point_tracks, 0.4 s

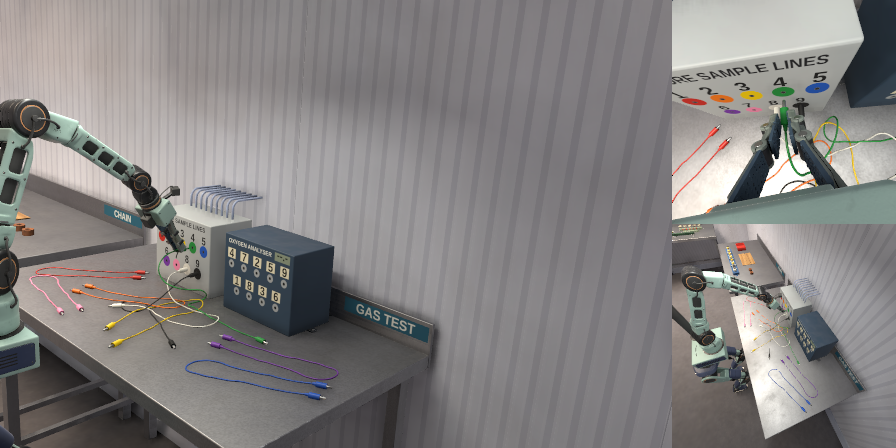R -494 65 1918, 24 69 69, 85 19 -49, 13. Base. Camera 741, 8 -97 -24
0: (159.7, 217.2, 1.835)
1: (172.7, 242.8, 1.926)
2: (180.3, 245.0, 1.910)
base: (0.000, 0.000, 0.000)

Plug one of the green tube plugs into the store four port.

0: (164.8, 216.9, 1.849)
1: (178.9, 242.6, 1.937)
2: (183.6, 244.0, 1.927)
